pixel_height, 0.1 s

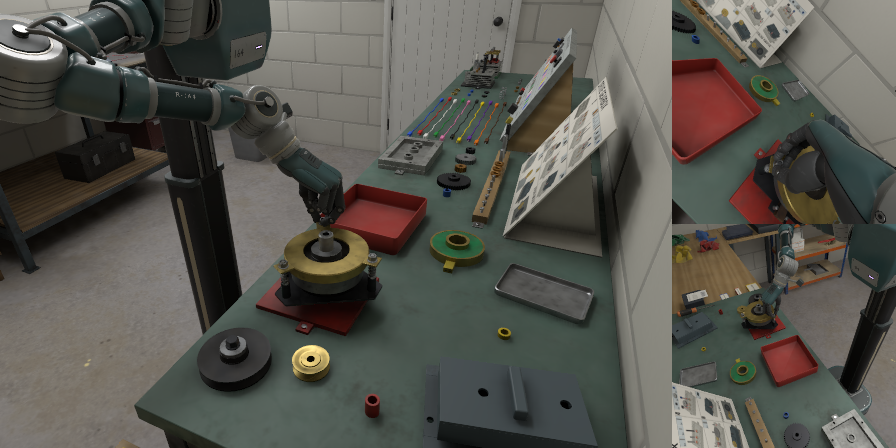R -35 413 728, -1 100 0, 98 1 -20, 3, tips 18 38 124, 24 57 125, 6 54 124, -10 41 56, -22 41 51. Base. Camera 534, -1 51 86, 100 2 0

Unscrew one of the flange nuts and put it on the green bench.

R321216121500460499497t497513495i498492497m500497499r500501499l500500500 B500500500
